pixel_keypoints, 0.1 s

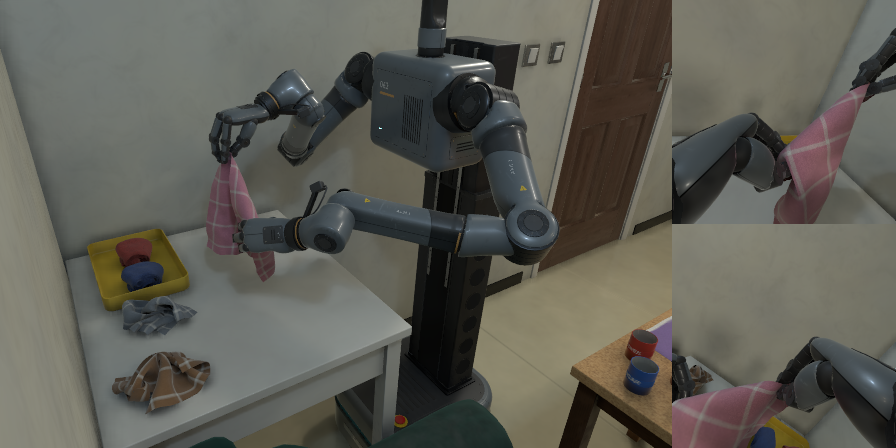R -240 -145 1049, -38 92 14, -73 -20 -65, 0, tips 14 43 123, 24 49 124, 6 51 126, -13 48 121. L -180 19 1033, -38 10 92, 92 -4 38, 0, tips 15 -42 122, 24 -54 124, 6 -55 124, -13 -49 121. Base. Camera 1477, 0 -89 -46

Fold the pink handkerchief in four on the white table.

R410319494394400497386395497t508534480i498477488m500485492r500501500 L429511510420512509411514509t507469483i498520490m500511494r500500500 B500500500
